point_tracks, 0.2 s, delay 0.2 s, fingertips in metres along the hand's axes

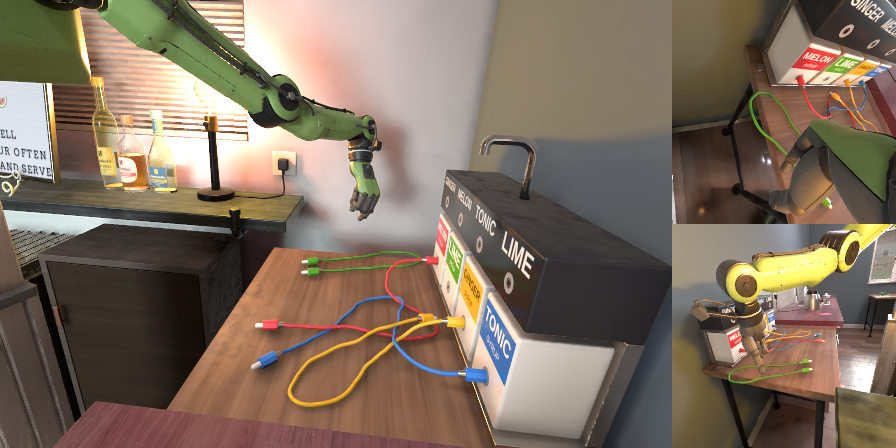R 59 -33 951, -35 79 51, 47 62 -63, 14, tips 15 26 125, 15 67 125, 6 44 75, -10 40 66. Base. Camera 393, 5 -94 -34
0: (373.7, 174.0, 0.890)
1: (353.1, 207.5, 0.962)
2: (359.4, 214.8, 0.940)
3 thumb: (0.015, 0.026, 0.125)
4 index: (0.015, 0.067, 0.125)
5 middle: (0.006, 0.044, 0.075)
6 ring: (-0.010, 0.040, 0.066)
base: (0.000, 0.000, 0.000)

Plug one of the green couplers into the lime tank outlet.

0: (368.3, 199.6, 0.841)
1: (336.9, 233.4, 0.882)
2: (343.0, 241.2, 0.857)
5 middle: (0.007, 0.044, 0.074)
